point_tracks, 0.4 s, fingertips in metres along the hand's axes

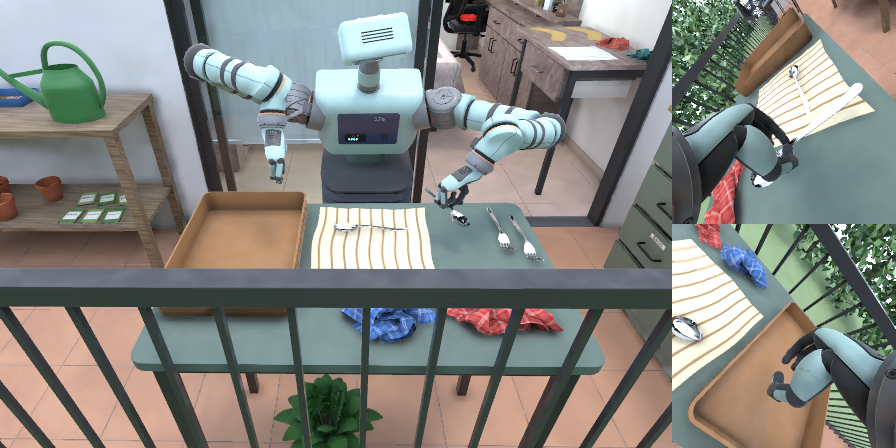R -128 -107 990, 3 72 69, -3 69 -72, 7, tips 15 25 91, 15 54 92, 6 36 62. L 268 -36 1014, 2 80 59, 94 -22 26, 0, tips 15 -30 90, 16 -43 92, 5 -38 54. Base. Camera 1468, -2 -81 -59
0: (273.5, 132.0, 0.907)
1: (280.8, 173.3, 1.000)
2: (279.3, 180.5, 0.980)
3 thumb: (0.015, 0.025, 0.091)
4 index: (0.015, 0.054, 0.092)
5 middle: (0.006, 0.036, 0.062)
10: (454.8, 163.0, 0.943)
11: (451.2, 206.9, 1.017)
12: (443.9, 208.7, 1.012)
13 thumb: (0.015, -0.030, 0.090)
14 index: (0.016, -0.043, 0.092)
15 middle: (0.005, -0.038, 0.054)
base: (0.000, 0.000, 0.000)

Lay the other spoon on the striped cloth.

0: (273.5, 132.0, 0.907)
1: (280.7, 173.2, 1.000)
2: (279.3, 180.6, 0.980)
4 index: (0.014, 0.054, 0.092)
10: (442.5, 162.5, 0.947)
11: (438.3, 205.7, 1.023)
12: (432.1, 208.4, 1.014)
13 thumb: (0.016, -0.034, 0.088)
14 index: (0.017, -0.040, 0.089)
15 middle: (0.005, -0.037, 0.055)
